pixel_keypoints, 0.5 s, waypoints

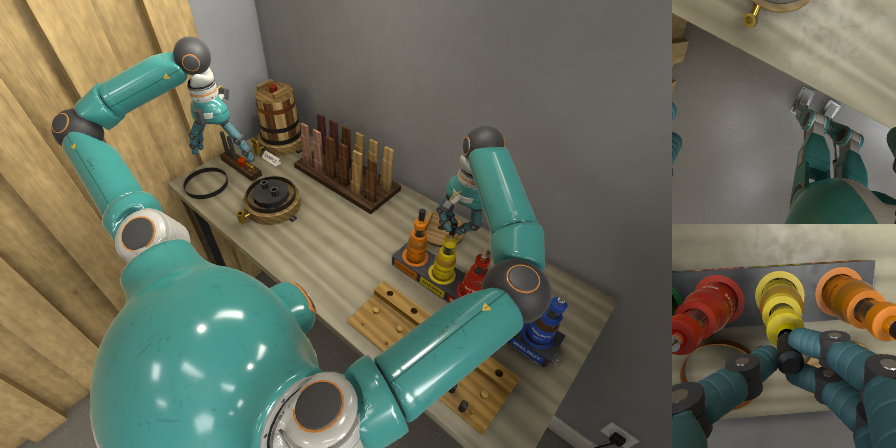R 282 6 912, 1 67 75, -71 -52 47, 3, tips 0 -11 145, 12 11 147, -12 8 146. L -279 -178 955, 5 69 72, 94 20 -26, 126, tips 0 75 145, 12 -74 147, -12 -74 147. Base. Camera 1726, -5 -69 -72

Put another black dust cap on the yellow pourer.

R630452509620509510615503506t500504499i500493497m500500501 L373325499412398499362384500 B500500500
